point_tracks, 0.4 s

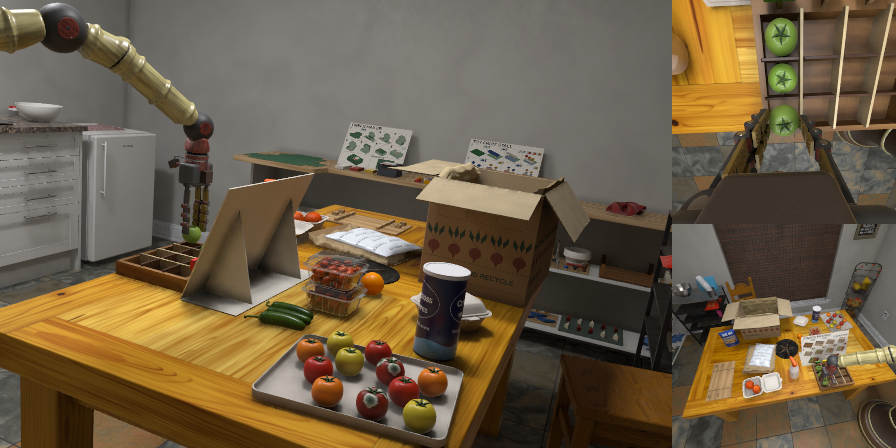R -406 4 1713, -11 97 22, -41 15 -90, 48. Base. Camera 1302, 11 -97 -22
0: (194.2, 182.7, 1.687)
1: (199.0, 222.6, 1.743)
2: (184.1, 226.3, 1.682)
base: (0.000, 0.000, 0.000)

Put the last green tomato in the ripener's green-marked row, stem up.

0: (193.5, 193.2, 1.694)
1: (197.8, 232.7, 1.748)
2: (183.9, 236.4, 1.691)
